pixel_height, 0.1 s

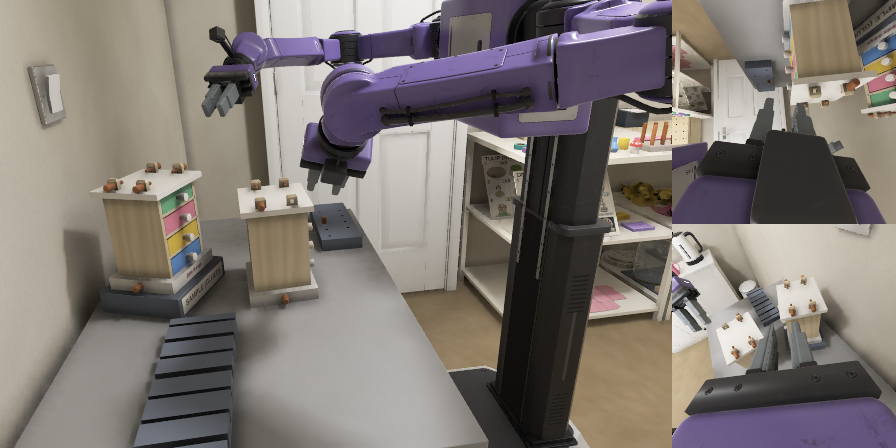R -241 116 950, -21 45 -87, -97 2 24, 21. L -25 213 737, -22 68 70, -97 -23 -7, 30. Base. Camera 428, -1 36 93, 100 3 0

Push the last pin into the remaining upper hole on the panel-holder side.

R214107312 L334173210475507502500
